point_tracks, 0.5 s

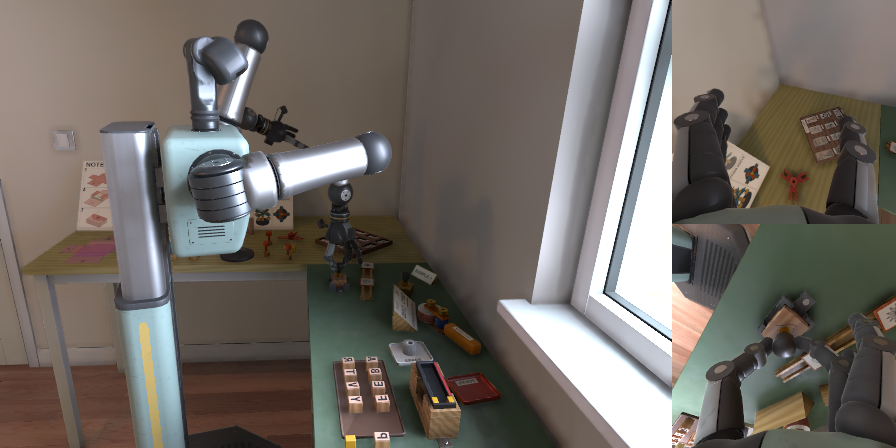R 9 129 1395, -2 95 31, 66 -22 72, 21, tips 0 -20 144, 23 78 145, 0 19 146, -23 80 144. L -137 -310 1689, 74 23 63, 47 49 -73, 126, tips 0 76 145, 23 -74 147, 0 -74 147, -23 -74 147. Base. Camera 627, 2 -95 -31
0: (338.6, 227.9, 1.358)
1: (333.5, 266.2, 1.380)
2: (342.0, 262.5, 1.409)
3: (0.000, -0.020, 0.144)
4: (0.023, 0.078, 0.145)
5: (0.000, 0.019, 0.146)
6: (-0.023, 0.080, 0.144)
10: (272.3, 129.5, 1.614)
11: (306.9, 148.2, 1.635)
12: (291.1, 134.4, 1.743)
13: (0.000, 0.076, 0.145)
14: (0.023, -0.074, 0.147)
15: (0.000, -0.074, 0.147)
16: (-0.023, -0.074, 0.147)
base: (0.000, 0.000, 0.000)

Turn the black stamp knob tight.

0: (338.4, 227.5, 1.358)
1: (336.1, 266.9, 1.373)
2: (339.2, 261.2, 1.416)
3: (0.000, -0.023, 0.143)
5: (0.000, 0.023, 0.145)
6: (-0.023, 0.081, 0.144)
10: (272.3, 129.5, 1.614)
11: (306.8, 148.2, 1.635)
12: (291.0, 134.3, 1.743)
